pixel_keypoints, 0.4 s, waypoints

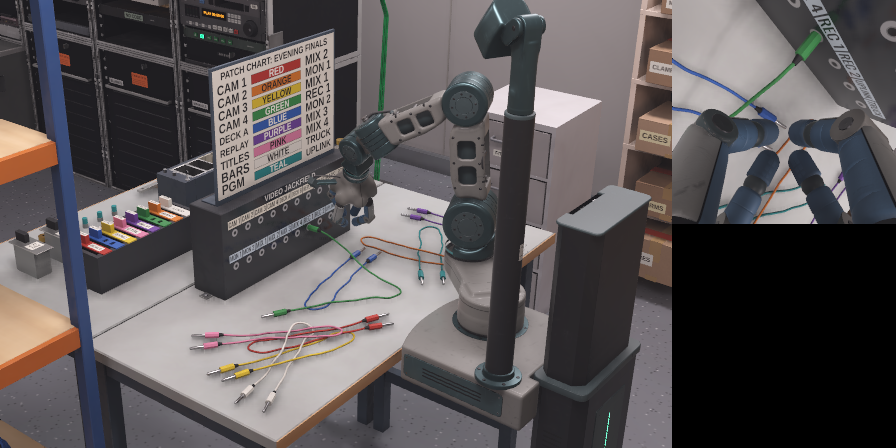R 32 -20 2449, -8 59 80, 62 -60 51, 20, tips 0 -20 157, 19 0 157, 0 19 157, -19 0 157. Base. Camera 2016, 0 -90 -43

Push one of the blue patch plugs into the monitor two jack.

R519433502514494498531483495t500499500i501500501m500501501r499500501 B500500500
